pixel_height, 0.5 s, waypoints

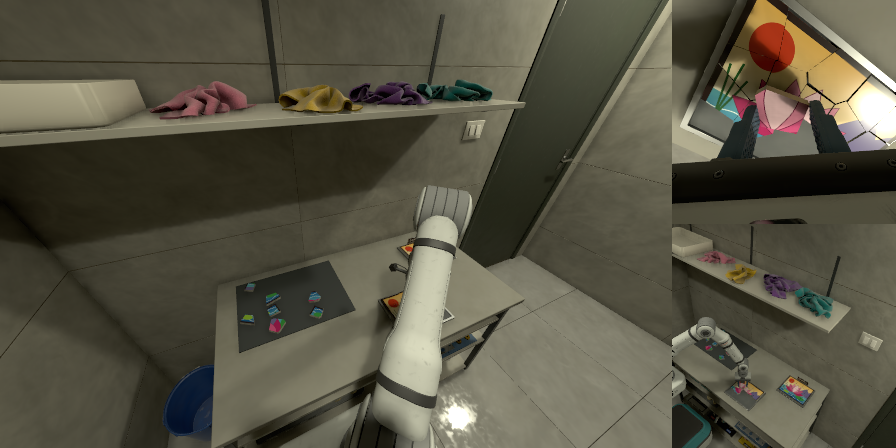R 292 766 576, 0 100 0, 48 0 88, 48. Base. Camera 824, 0 56 83, 100 0 0

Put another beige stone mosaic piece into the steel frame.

R418305047500537499496 B500500500
